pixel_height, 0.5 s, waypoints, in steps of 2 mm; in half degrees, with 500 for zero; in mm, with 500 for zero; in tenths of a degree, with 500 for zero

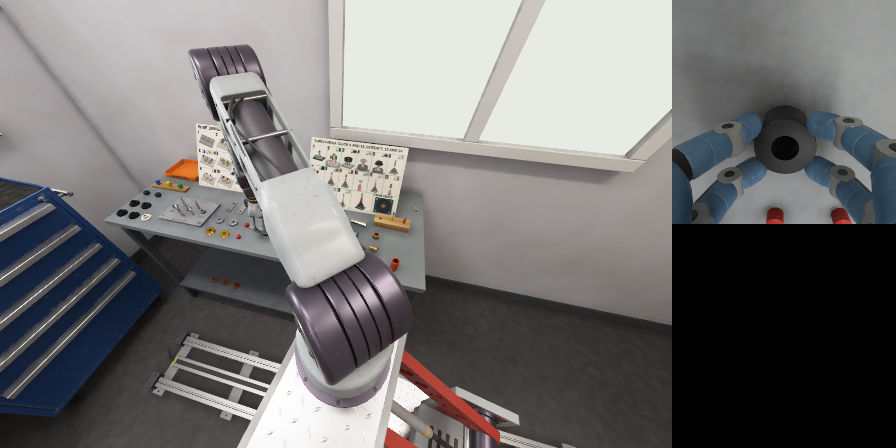R -295 682 638, 0 100 1, -21 1 -98, 30, tips 18 -23 147, 18 24 146, -18 23 146, -18 -21 147. Base. Camera 1518, 0 72 69, 100 0 0

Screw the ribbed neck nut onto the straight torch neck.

R264225418500501500480t500518494i500477492m500478492r500523491 B500500500
